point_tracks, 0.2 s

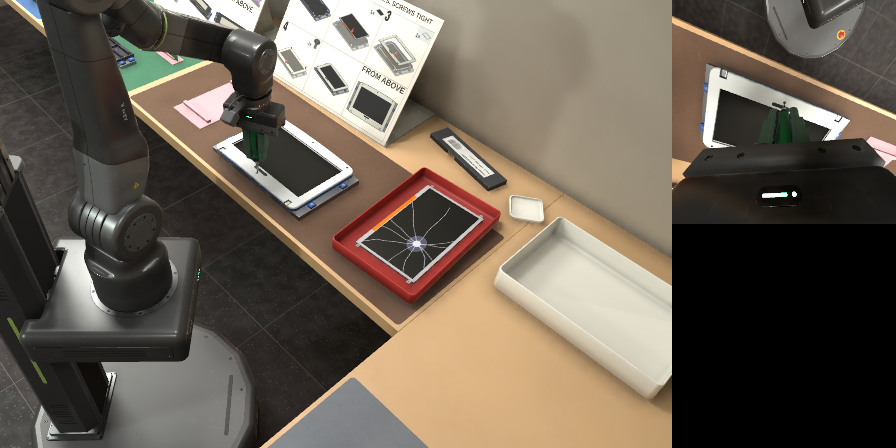R -162 -145 1262, -5 69 72, -94 -27 19, 17. Base. Camera 900, 5 -69 -72
0: (253.0, 103.0, 1.176)
1: (263.8, 154.2, 1.259)
2: (247.1, 149.8, 1.266)
base: (0.000, 0.000, 0.000)

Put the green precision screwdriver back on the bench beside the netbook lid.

0: (252.9, 106.1, 1.181)
1: (259.6, 156.0, 1.265)
2: (250.7, 153.5, 1.269)
